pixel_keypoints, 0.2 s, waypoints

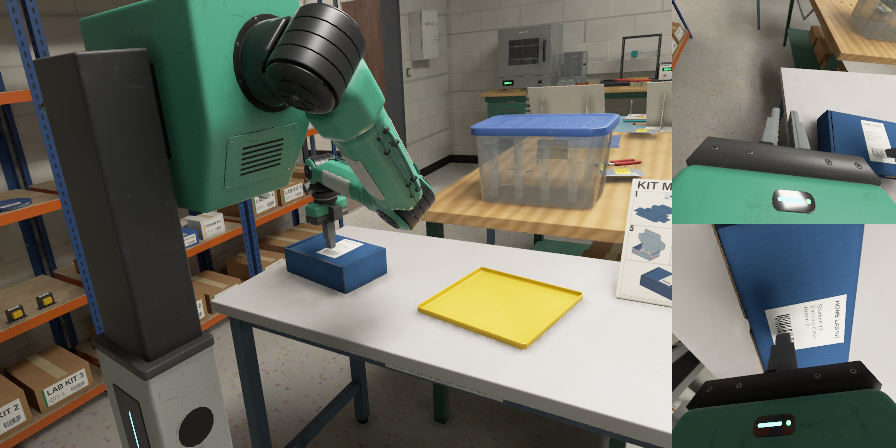R -15 53 1397, 11 94 33, 73 -30 62, 0. L -227 -90 1570, 66 29 69, 68 15 -72, 14. Base. Camera 590, -9 -94 -31

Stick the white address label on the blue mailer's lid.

R489474505490538502498534506 L394435501429455501422454501 B500500500
